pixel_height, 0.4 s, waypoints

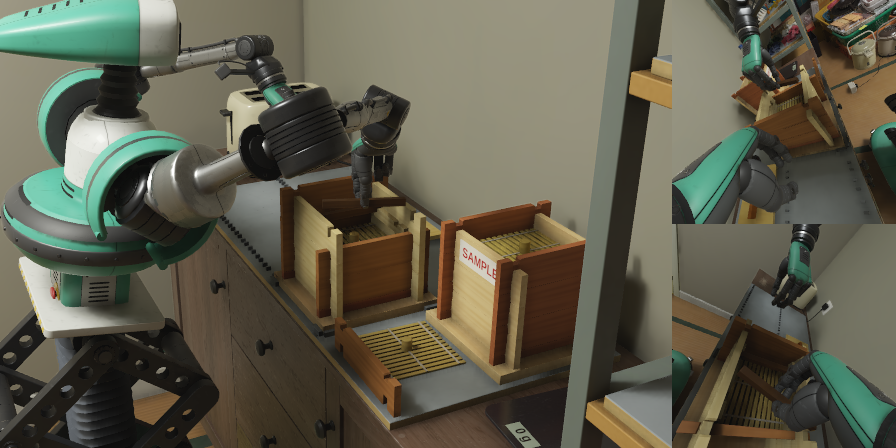R 47 616 1483, -1 100 0, -12 0 99, 7, tips 15 33 124, 21 56 126, 5 55 126, -10 40 65, -21 39 58. L -96 615 1697, -1 100 0, -73 0 68, 27, tips 15 -26 125, 24 -67 126, 6 -68 126, -10 -40 66, -21 -39 59. Base. Camera 842, 0 41 91, 100 0 0

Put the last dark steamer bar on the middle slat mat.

R362204210509489502493t501512497i499494498m500495498r500500500l501500501 L287154228500500500501t500501500i499501500m500500500r500500500l500500500 B500500500
